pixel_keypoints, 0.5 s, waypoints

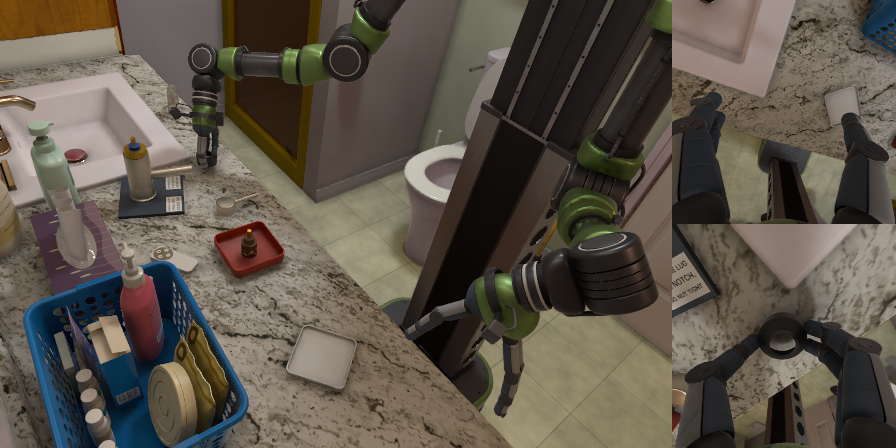R -336 -177 1244, -13 71 69, 3 -69 72, 46, tips 0 -34 145, 12 29 146, -12 28 146. L 167 195 656, -39 80 45, -77 -55 33, 126, tips 0 75 145, 12 -74 147, -12 -74 147. Base. Camera 776, 13 -73 -67

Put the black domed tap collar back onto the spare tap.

R342299405345375416350359408t500535486i500471490m500472490 L668614500 B500500500
